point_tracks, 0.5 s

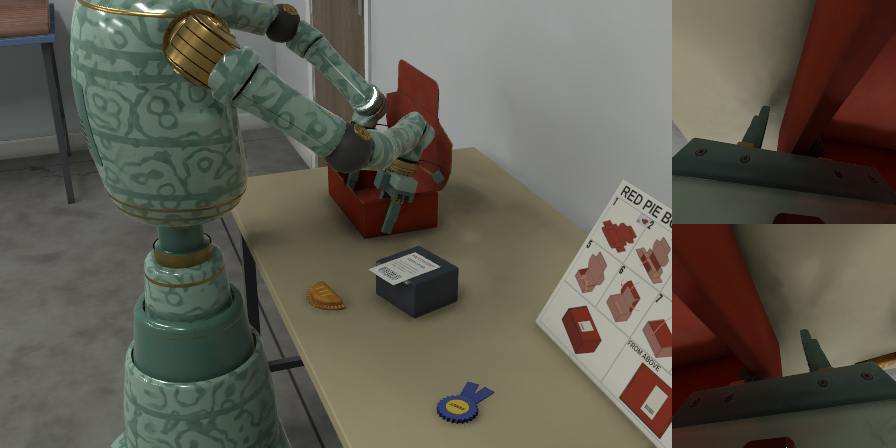R 104 -2 1912, -29 91 29, 29 37 -89, 45. L 28 -102 2167, -25 91 34, 28 40 -87, 40. Base. Camera 1638, -2 -90 -43
0: (399.0, 171.1, 1.878)
1: (377.3, 216.7, 1.941)
2: (387.3, 227.6, 1.883)
10: (358.9, 136.6, 2.126)
11: (349.9, 186.4, 2.141)
12: (343.0, 177.8, 2.193)
base: (0.000, 0.000, 0.000)

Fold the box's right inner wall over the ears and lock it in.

0: (400.3, 182.2, 1.885)
1: (378.9, 227.9, 1.946)
2: (388.7, 238.4, 1.889)
10: (359.5, 141.7, 2.134)
11: (347.6, 190.7, 2.147)
12: (340.7, 181.8, 2.199)
base: (0.000, 0.000, -0.001)
